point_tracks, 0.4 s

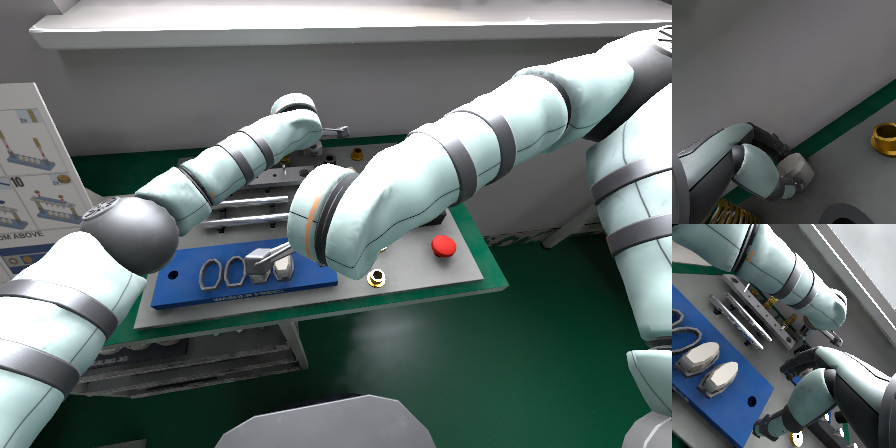R -27 22 402, -4 58 82, -15 -81 57, 63, tips 13 2 105, 20 78 105, 5 77 105. L -56 -192 645, 12 38 92, 24 88 -40, 21, tips 13 -20 104, 20 -54 106, 6 -54 105. Base. Head -9 41. Camera 456, 4 -57 -82
0: (316.1, 181.7, 0.304)
1: (320.8, 261.4, 0.378)
2: (314.7, 215.5, 0.425)
3: (0.013, 0.002, 0.105)
4: (0.020, 0.078, 0.105)
5: (0.005, 0.077, 0.105)
10: (300.1, 106.0, 0.535)
11: (313.9, 151.2, 0.636)
12: (310.4, 138.4, 0.653)
13: (0.013, -0.020, 0.104)
14: (0.020, -0.054, 0.106)
15: (0.006, -0.054, 0.105)
base: (0.000, 0.000, 0.000)
head: (-0.161, 0.715)

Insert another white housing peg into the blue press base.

0: (316.0, 181.7, 0.304)
1: (320.8, 261.5, 0.378)
2: (314.7, 215.4, 0.425)
3: (0.013, 0.001, 0.105)
10: (295.3, 93.4, 0.501)
11: (309.9, 140.7, 0.605)
12: (307.7, 132.3, 0.616)
13: (0.014, -0.034, 0.101)
14: (0.019, -0.046, 0.103)
15: (0.005, -0.047, 0.103)
